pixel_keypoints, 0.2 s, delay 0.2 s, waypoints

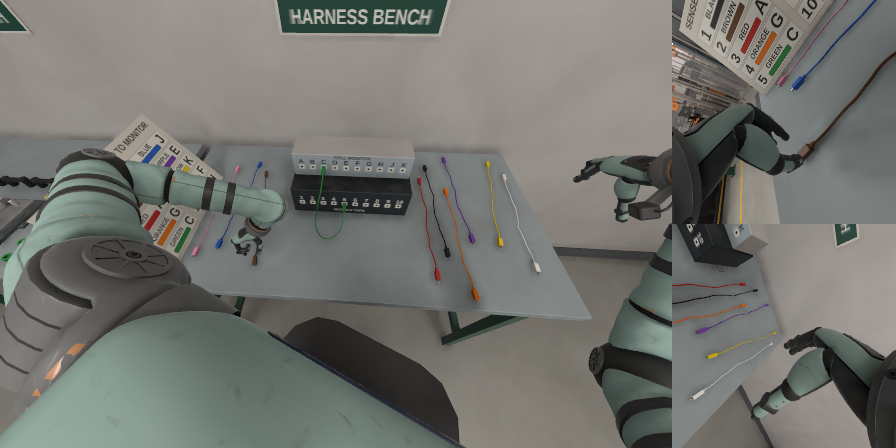R 495 -53 419, 41 50 76, -9 -81 58, 81, tips 13 -10 103, 18 89 104, 3 90 105. L -249 83 660, 3 71 70, 99 -9 5, 15, tips 13 -20 104, 13 -59 105, 6 -36 62. Base. Head 26 53. Camera 629, -1 -58 -81

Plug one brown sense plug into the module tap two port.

R800384503783488502742429501t500500500i500500500 L405508540425548535410549535t500500500i500500500m500500501 B500500500
